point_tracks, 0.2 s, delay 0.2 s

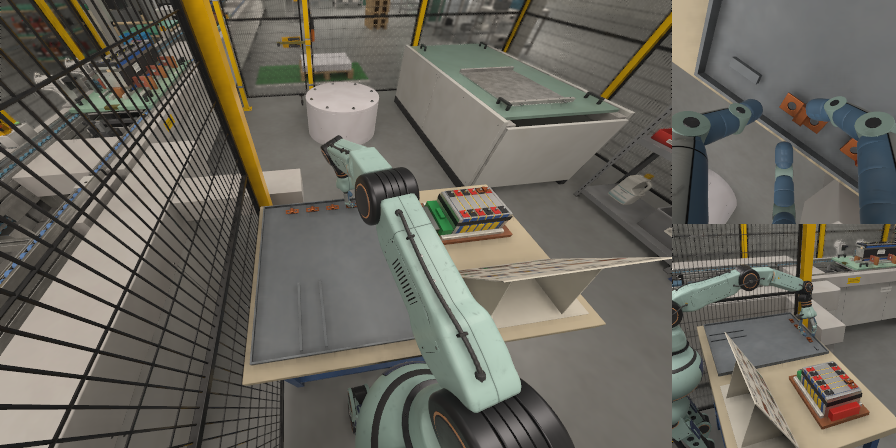R 78 -109 924, 32 51 80, -94 30 19, 44, tips 0 -30 147, 26 15 147, -26 15 146. Base. Camera 705, 0 -64 -77
0: (345.6, 177.1, 0.828)
1: (361.4, 194.1, 0.918)
2: (346.6, 199.1, 0.930)
3: (0.000, -0.030, 0.147)
4: (0.026, 0.015, 0.147)
5: (-0.026, 0.015, 0.146)
base: (0.000, 0.000, 0.000)

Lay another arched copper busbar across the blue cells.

0: (345.8, 178.4, 0.833)
1: (361.5, 195.3, 0.923)
2: (346.7, 200.2, 0.935)
3: (0.000, -0.029, 0.147)
4: (0.027, 0.015, 0.147)
